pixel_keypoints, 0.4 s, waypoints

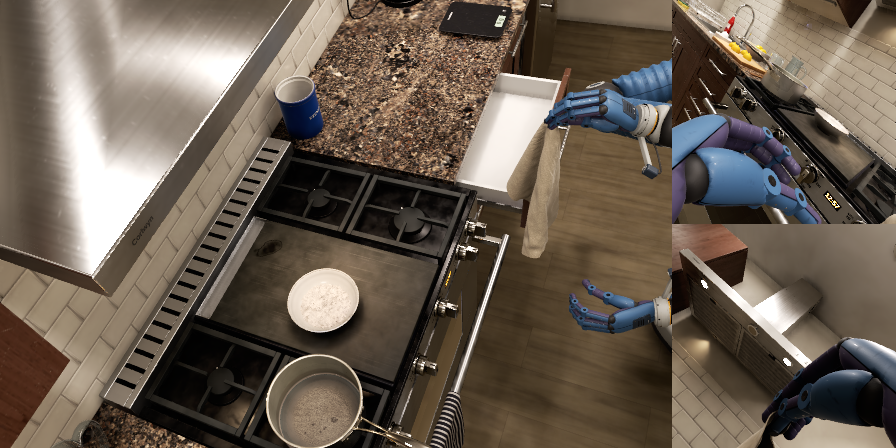R 441 -198 1263, -87 12 48, -47 -47 -75, 0, tips 5 40 142, 16 43 142, 8 51 147, -11 42 138. L 558 154 1425, -63 -38 68, 71 -63 31, 37, tips 15 -15 144, 23 -68 142, 6 -67 142, -11 -68 138. Camera 2310, -17 -59 -79

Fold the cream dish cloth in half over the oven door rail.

R779358493717355499714349498t512527495i502485492m497483490r500500500 L800628503755582501743605501t500500500
